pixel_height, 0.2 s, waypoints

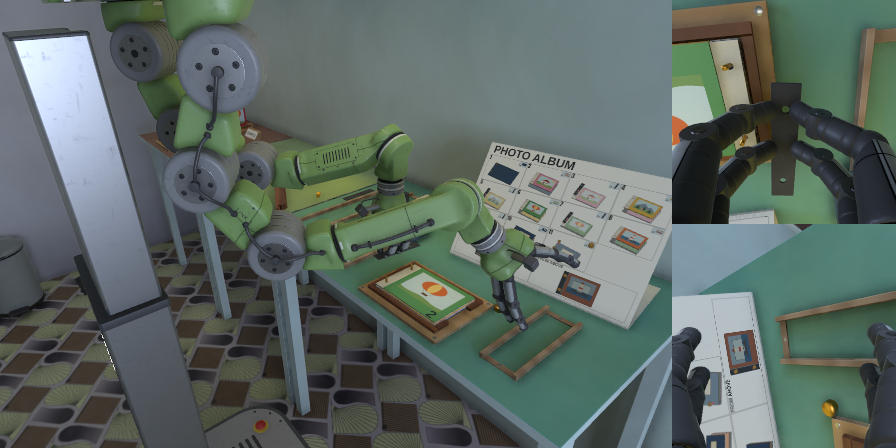R 354 501 674, 68 73 1, -68 63 -38, 126, tips 18 -73 147, 18 74 147, -18 74 147, -18 -74 147. L 100 540 915, -1 100 0, -49 -1 87, 8, tips 18 11 146, 18 -13 146, -18 -13 146, -18 14 147. Base. Camera 611, -2 46 89, 100 5 0

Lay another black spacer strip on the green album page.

R539289110500500500500t500500500i500499500m500499500r500500500 L393251067499488499492t500486493i500522489m500522489r500477489 B500500500
